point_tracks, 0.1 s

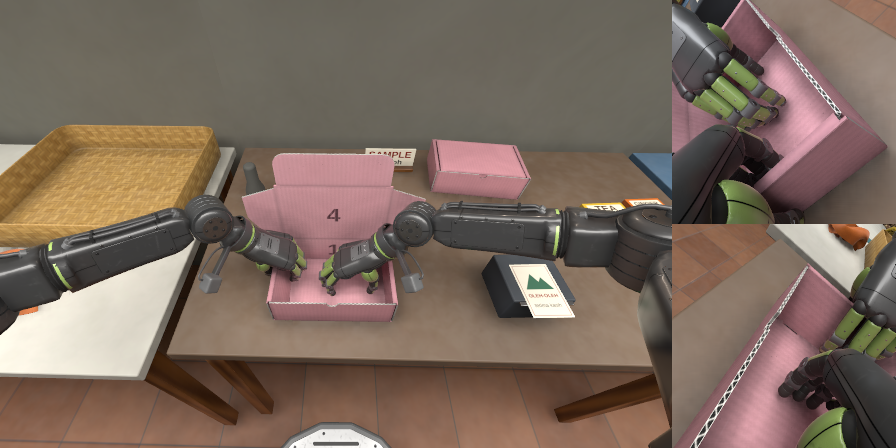R 32 140 644, 0 67 75, -100 0 0, 68, tips 16 5 124, 21 86 125, 4 91 124, -13 91 121, -27 93 108. L -123 110 658, -9 51 86, -100 -7 -7, 24, tips 15 -36 125, 21 -75 126, 3 -74 126, -13 -71 122, -28 -65 110. Base. Head 0 49. Camera 593, 0 -66 -75
0: (352.4, 255.4, 0.555)
1: (370.3, 288.1, 0.644)
2: (329.3, 288.0, 0.644)
3: (0.016, 0.005, 0.124)
4: (0.021, 0.086, 0.125)
5: (0.004, 0.091, 0.124)
6: (-0.013, 0.091, 0.121)
7: (-0.027, 0.093, 0.108)
10: (274.6, 249.6, 0.555)
11: (269.0, 272.6, 0.656)
12: (289.0, 273.7, 0.659)
13: (0.015, -0.036, 0.125)
14: (0.021, -0.075, 0.126)
15: (0.003, -0.074, 0.126)
16: (-0.013, -0.071, 0.122)
17: (-0.028, -0.065, 0.110)
base: (0.000, 0.000, 0.000)
head: (0.002, 0.850)

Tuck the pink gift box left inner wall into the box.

0: (353.0, 258.8, 0.560)
1: (371.0, 290.9, 0.649)
2: (330.2, 290.9, 0.649)
3: (0.015, 0.005, 0.124)
4: (0.021, 0.088, 0.125)
5: (0.004, 0.089, 0.125)
7: (-0.028, 0.093, 0.108)
10: (273.6, 250.4, 0.558)
11: (273.2, 273.8, 0.659)
12: (282.4, 274.3, 0.661)
13: (0.017, -0.060, 0.115)
14: (0.020, -0.060, 0.123)
15: (0.004, -0.066, 0.124)
16: (-0.013, -0.066, 0.121)
17: (-0.028, -0.070, 0.109)
